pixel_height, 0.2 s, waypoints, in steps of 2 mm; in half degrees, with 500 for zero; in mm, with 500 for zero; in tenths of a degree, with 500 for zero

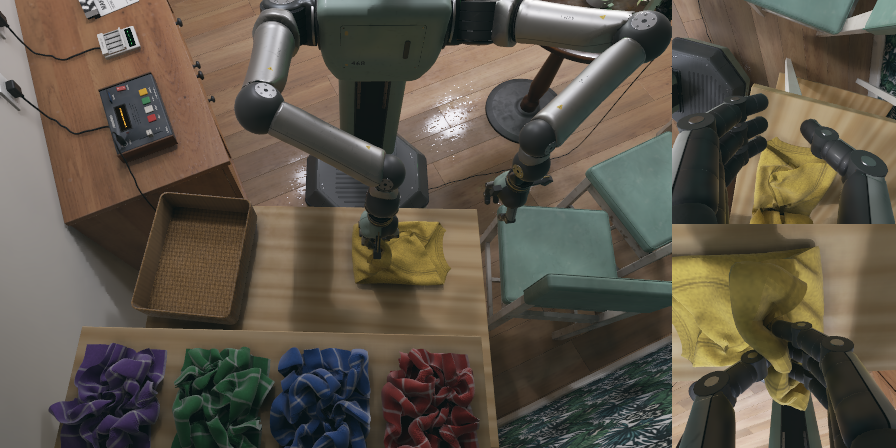R 77 1140 422, 0 100 0, -100 0 2, 4, tips 0 -14 145, 23 -2 146, 0 7 147, -23 7 145. L 401 1127 501, 0 100 1, 15 1 -99, 30, tips 0 25 145, 23 -23 147, 0 -23 146, -23 -23 146. Base. Camera 2008, -2 93 38, 100 3 0

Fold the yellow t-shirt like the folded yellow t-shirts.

R385239431499500500496t500510496i500496498m500492497r500499500 L498206440500500500501t500501500i500501500m500500500r500500500 B500500500
